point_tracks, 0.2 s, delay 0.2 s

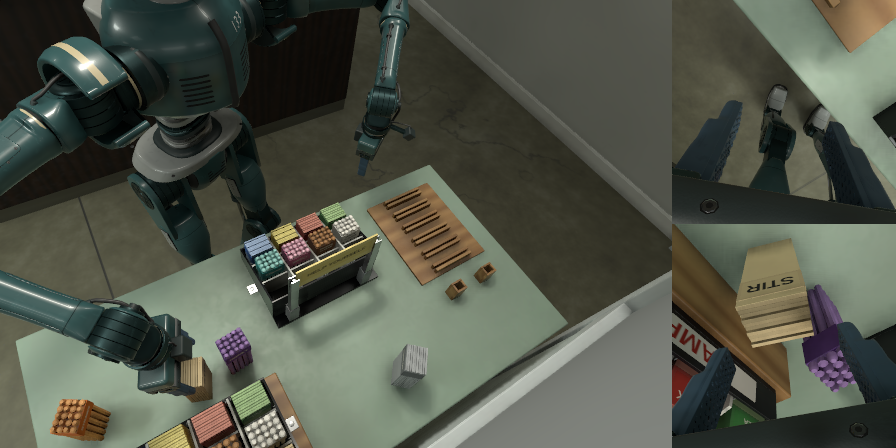R -267 254 743, 14 50 86, -19 -84 52, 76. L 83 -166 1121, -11 53 84, -39 75 -53, 60. Base. Camera 957, 10 -54 -83
0: (151.8, 348.6, 0.640)
1: (186.3, 392.7, 0.718)
2: (186.3, 338.3, 0.768)
10: (373.9, 129.4, 1.020)
11: (360.3, 171.7, 1.100)
12: (370.7, 151.8, 1.142)
base: (0.000, 0.000, 0.000)

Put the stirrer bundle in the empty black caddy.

0: (150.9, 350.7, 0.639)
1: (185.6, 394.8, 0.717)
2: (185.9, 340.2, 0.767)
10: (373.9, 129.3, 1.020)
11: (360.2, 171.6, 1.099)
12: (370.7, 151.7, 1.142)
